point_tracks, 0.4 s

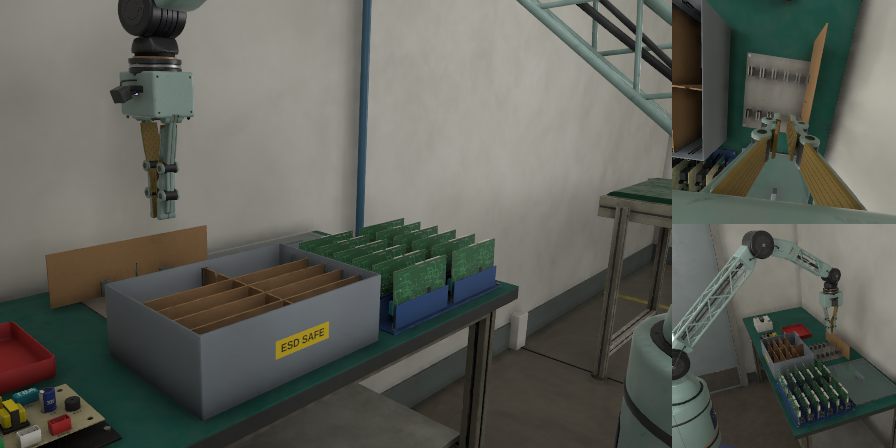R -320 -34 1098, -2 97 23, -72 -17 67, 12. Base. Camera 1160, 2 -97 -24
0: (158.2, 139.3, 1.070)
1: (166.2, 206.0, 1.087)
2: (157.1, 203.4, 1.109)
base: (0.000, 0.000, 0.000)

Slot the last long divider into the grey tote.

0: (144.3, 146.9, 1.111)
1: (151.8, 211.0, 1.130)
2: (143.5, 208.1, 1.151)
